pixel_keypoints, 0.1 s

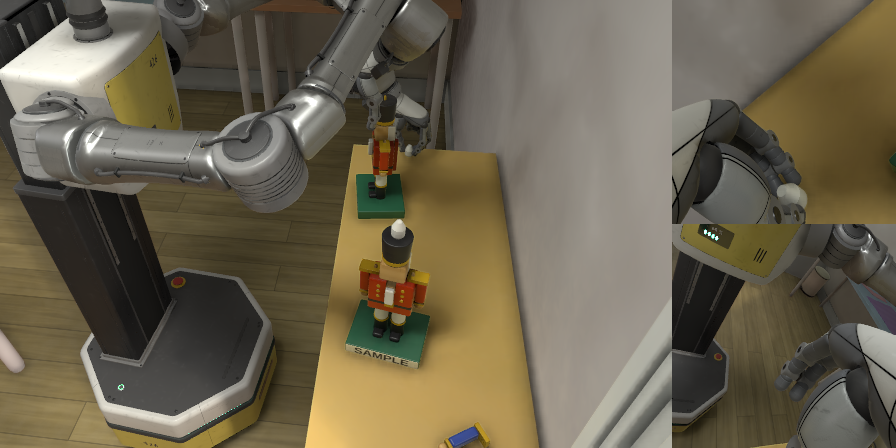R 34 -200 1032, 1 72 70, -77 -44 47, 59, tips 12 13 134, 26 88 135, 6 88 135, -11 44 71. L 190 -197 1429, 1 72 70, -98 -13 15, 14, tips 16 -35 134, 26 -65 135, 7 -65 135, -11 -44 65. Base. Camera 899, -1 -72 -70

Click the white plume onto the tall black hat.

R518251500534352499500327501t500500500i500501500m500500500r500499499 L576325499568384498575386500t501490497i499505499m500505498r500499497 B500500500
